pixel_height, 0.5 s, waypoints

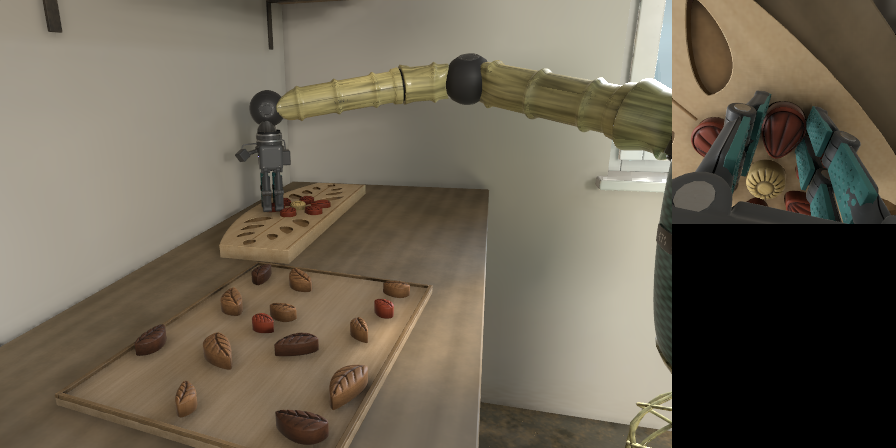R -168 313 1250, -1 100 -1, -21 1 98, 36. Base. Camera 362, -1 29 96, 100 2 0

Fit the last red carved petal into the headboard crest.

R271202047500500500490 B500500500
